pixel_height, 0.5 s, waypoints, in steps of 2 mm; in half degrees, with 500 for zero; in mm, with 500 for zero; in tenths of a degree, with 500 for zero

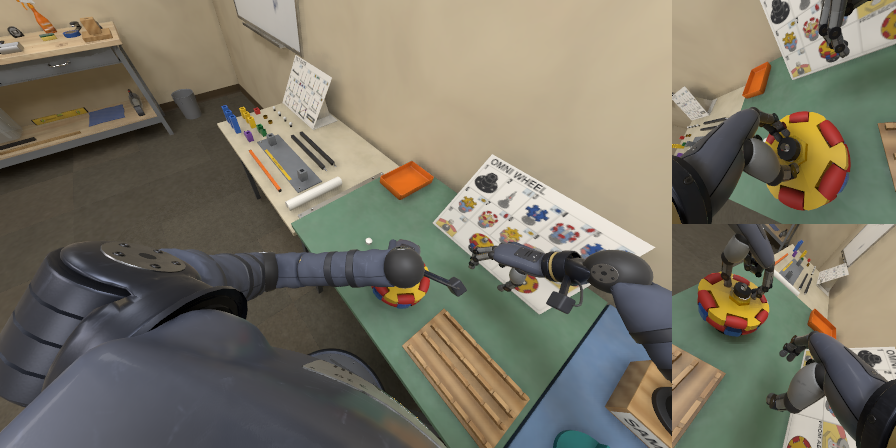R 389 542 229, 0 100 0, -57 0 82, 62, tips 15 8 124, 24 85 125, 6 85 125, -10 40 66, -21 40 60. L 182 572 259, 1 100 -1, -43 -1 -90, 44, tips 16 -17 125, 24 -76 125, 6 -76 125, -10 -40 66, -22 -40 59. Base. Camera 1521, 0 81 58, 100 0 0

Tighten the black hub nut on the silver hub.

R487274490500500500501t500500500i500500500m500501500l501500499 L401268475500517500499t500501500m500500500r500500500l500500500 B500500500
